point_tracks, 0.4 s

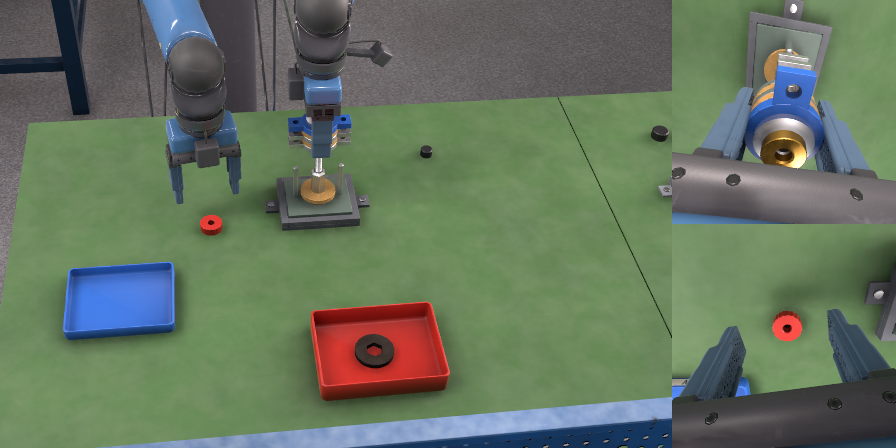R -196 -55 1463, -3 72 70, 96 -18 23, 74. L -25 -131 1441, -4 71 70, 11 70 -70, 54. Base. Camera 1059, 4 -71 -70
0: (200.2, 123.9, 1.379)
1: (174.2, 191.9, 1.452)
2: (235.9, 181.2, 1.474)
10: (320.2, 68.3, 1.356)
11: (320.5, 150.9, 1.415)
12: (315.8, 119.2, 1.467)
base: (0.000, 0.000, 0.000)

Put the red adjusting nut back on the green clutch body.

0: (203.1, 144.7, 1.386)
1: (183.7, 210.2, 1.461)
2: (232.1, 201.5, 1.478)
10: (321.1, 79.0, 1.370)
11: (321.0, 158.3, 1.431)
12: (317.0, 130.8, 1.476)
